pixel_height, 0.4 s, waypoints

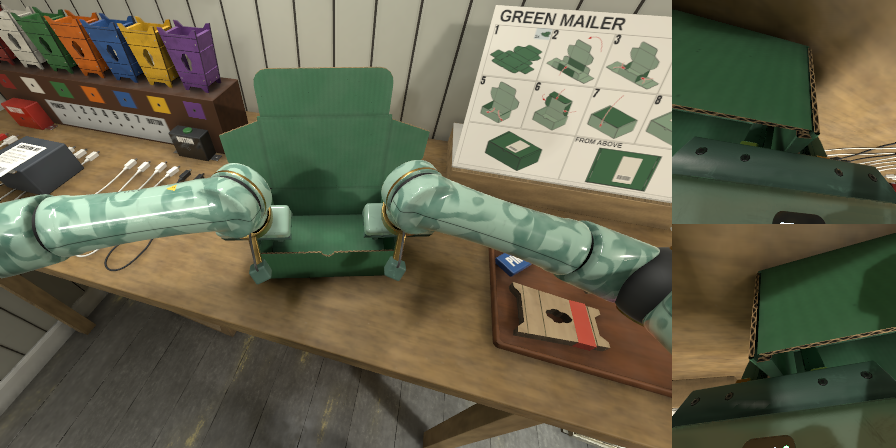R 100 441 362, -1 89 45, -100 0 -3, 36. L -131 441 356, -2 89 45, -100 -1 -3, 36. Base. Head 0 49. Camera 467, 0 75 66, 100 0 0

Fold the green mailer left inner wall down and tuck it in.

R391221063489498500499 L264225059491501500500 B500500500
